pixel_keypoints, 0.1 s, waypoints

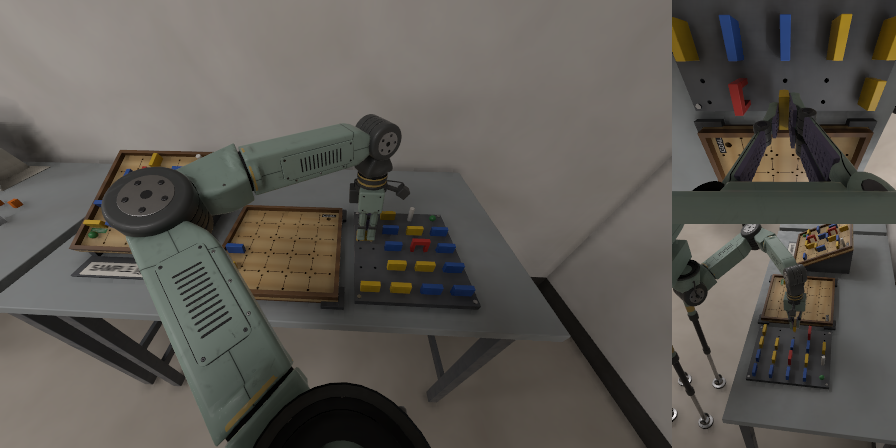R 78 19 601, 0 74 67, -6 67 -74, 11. Base. Camera 495, 0 -74 -67

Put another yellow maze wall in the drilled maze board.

R497436492497492486497500499 B500501500
